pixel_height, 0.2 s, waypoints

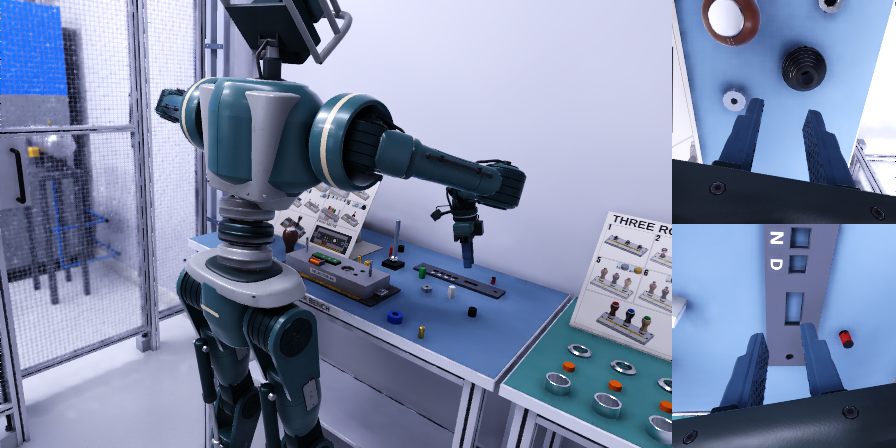R 405 467 1214, 22 97 -11, 42 1 91, 28. L -183 417 1376, 1 100 -1, -76 0 -65, 33. Base. Camera 540, 2 30 95, 100 -8 0

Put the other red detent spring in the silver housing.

R484263065499495496500 L264211123
